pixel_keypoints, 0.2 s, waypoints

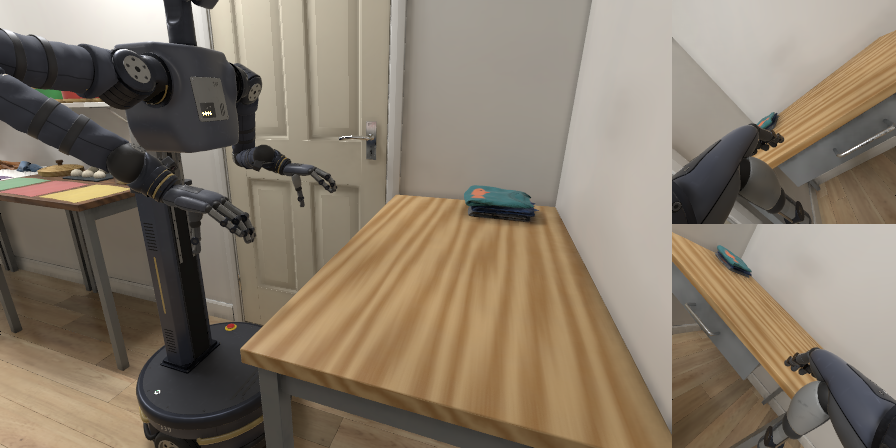R -226 34 747, 28 91 30, 96 -25 -12, 96, tips 15 -12 123, 21 106 124, 4 106 125, -13 107 122, -28 104 102. L -63 -89 1193, 47 87 15, -83 38 41, 96, tips 16 12 123, 21 -104 125, 4 -106 126, -13 -107 121, -28 -101 104. Base. Camera 1172, -2 -95 -32

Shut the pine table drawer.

done
